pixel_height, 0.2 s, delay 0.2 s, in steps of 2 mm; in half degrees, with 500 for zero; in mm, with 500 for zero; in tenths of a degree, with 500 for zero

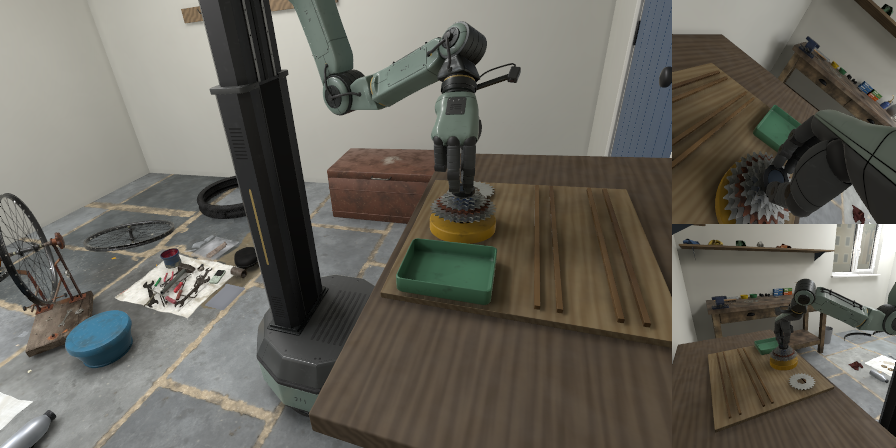R 210 331 726, 1 100 -1, -37 0 -93, 23, tips 23 35 148, 30 75 149, 8 79 150, -14 50 73. Base. Camera 1298, -6 48 88, 99 12 0

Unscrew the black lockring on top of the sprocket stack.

R462183480501437500485t499520494i499491497m499490496r500500498
